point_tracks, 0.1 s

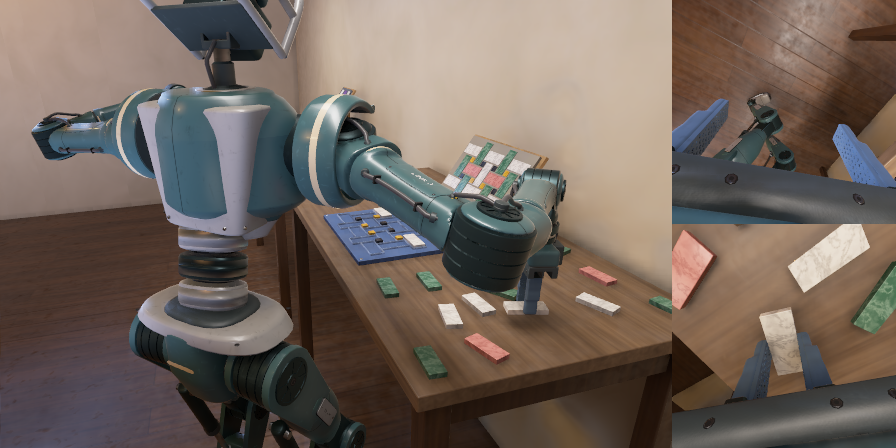R 337 137 841, 3 93 36, 6 -36 93, 29. L -411 -140 1319, 2 93 36, 86 -20 46, 110. Base. Camera 485, -3 -93 -36
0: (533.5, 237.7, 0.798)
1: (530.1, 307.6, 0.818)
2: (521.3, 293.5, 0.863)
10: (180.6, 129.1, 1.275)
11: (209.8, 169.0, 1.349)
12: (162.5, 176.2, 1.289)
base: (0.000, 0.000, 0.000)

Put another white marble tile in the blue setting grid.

0: (509.2, 224.5, 0.837)
1: (503.4, 287.7, 0.870)
2: (502.1, 282.4, 0.889)
10: (180.5, 129.2, 1.275)
11: (209.7, 169.1, 1.349)
12: (162.5, 176.3, 1.289)
